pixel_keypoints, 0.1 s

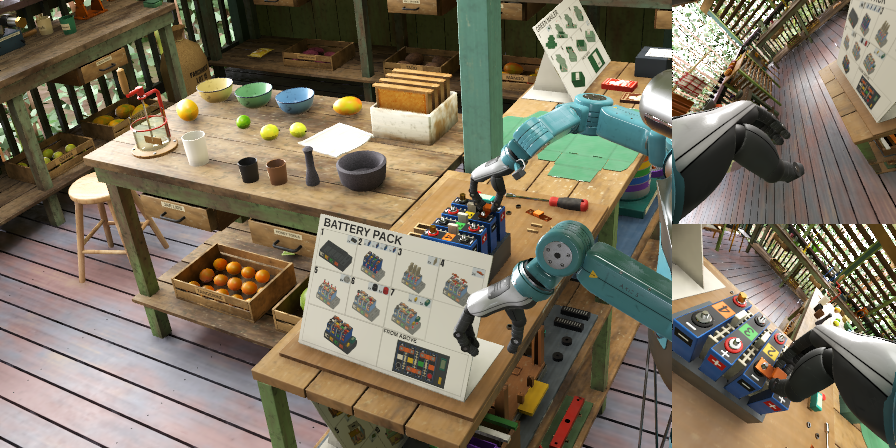R 364 -45 1925, 11 84 53, -84 -21 51, 16, tips 15 31 124, 21 61 125, 4 62 125. L 248 191 1265, 12 85 51, 97 1 -24, 43, tips 15 -18 125, 21 -76 126, 5 -76 126. Base. Camera 2036, -12 -85 -51

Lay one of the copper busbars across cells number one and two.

R649406500657474499641469501t500499500i500501500m500501500 L653586500673680500636677500t500500500i500500500 B500500500
